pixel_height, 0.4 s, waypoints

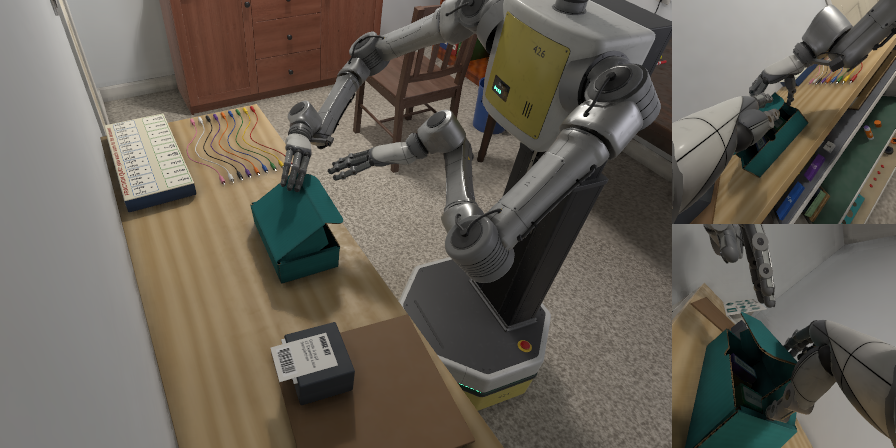R -85 789 960, -24 68 -69, 12 -68 -72, 89, tips 10 -1 134, 25 103 135, 6 104 135, -11 104 131. L 117 782 975, -24 97 -1, 97 24 2, 39, tips 30 -104 101, 29 -155 104, 5 -165 110, -19 -153 109. Base. Camera 911, 2 69 72, 100 -3 0

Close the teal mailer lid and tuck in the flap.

R292189112501501500499t500500500i500500500m500500500r500500500 L362186114500500500501t500500500i501500500m500500500r499497496 B500500500
